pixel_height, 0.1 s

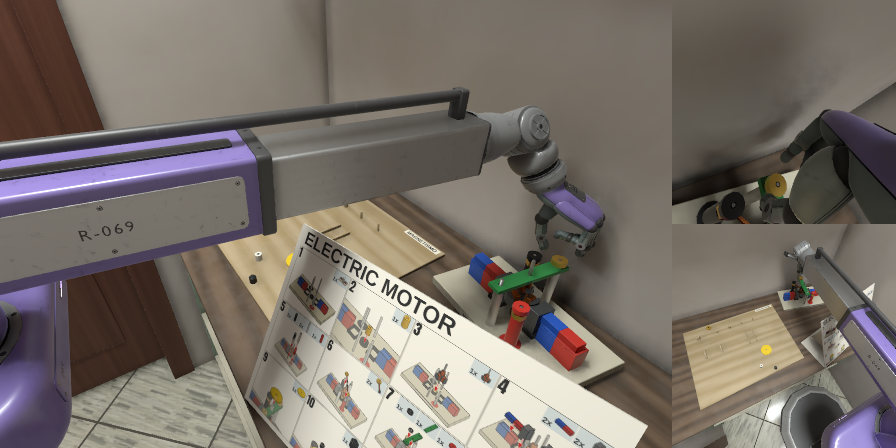R 380 432 542, 1 100 1, 92 -1 -40, 21, tips 15 20 122, 15 75 123, 6 37 87, -9 31 78, -18 32 70. Base. Camera 584, -2 57 82, 100 3 0

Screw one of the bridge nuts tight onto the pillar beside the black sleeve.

R563248152499500501501t500500500i500501500m500500500r500500499l501501501 B500500500
